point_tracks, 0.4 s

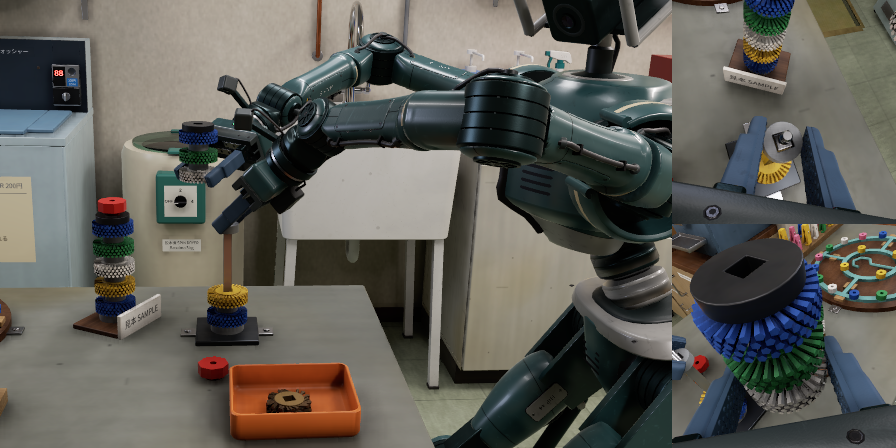R -213 -76 1336, -56 59 -58, -80 -20 57, 57. L -151 -6 1223, -67 58 47, 38 -28 88, 28. Base. Camera 520, 4 -96 -28
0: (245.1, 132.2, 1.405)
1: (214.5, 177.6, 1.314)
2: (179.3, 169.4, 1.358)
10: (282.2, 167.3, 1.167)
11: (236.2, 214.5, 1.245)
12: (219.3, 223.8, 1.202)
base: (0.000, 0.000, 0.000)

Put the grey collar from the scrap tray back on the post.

0: (245.3, 132.0, 1.405)
1: (212.4, 176.8, 1.316)
2: (181.6, 169.7, 1.355)
10: (281.7, 191.3, 1.176)
11: (231.3, 239.5, 1.242)
12: (224.2, 243.7, 1.224)
